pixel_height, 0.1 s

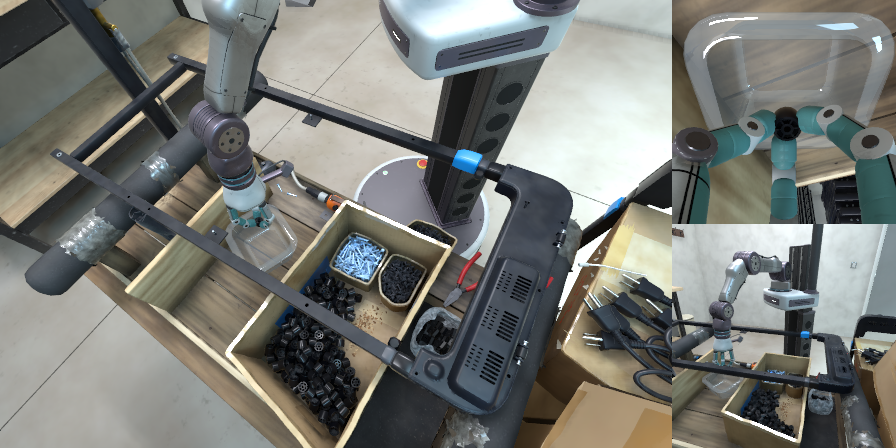R -222 542 322, -9 99 -8, 6 -7 -100, 9, tips 0 -11 122, 13 7 123, -6 4 121. Camera 659, -10 87 49, 99 11 0

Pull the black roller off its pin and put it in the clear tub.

R256220115500500500515t501526481i467481469m524489481
